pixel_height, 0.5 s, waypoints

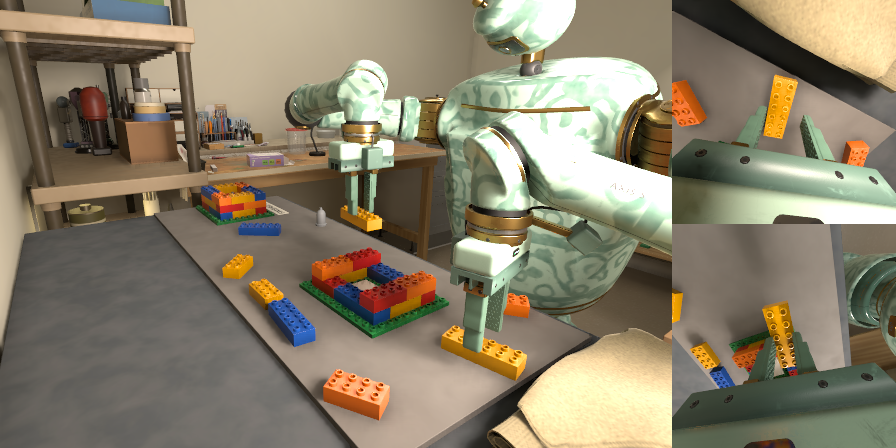R 46 197 727, 1 100 1, 87 -1 49, 24. L 179 269 428, 0 100 -1, -67 0 -74, 48. Base. Camera 323, 0 30 95, 100 0 0

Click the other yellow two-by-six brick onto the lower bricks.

R391236100499488500476 L483329054500500500500 B500500500
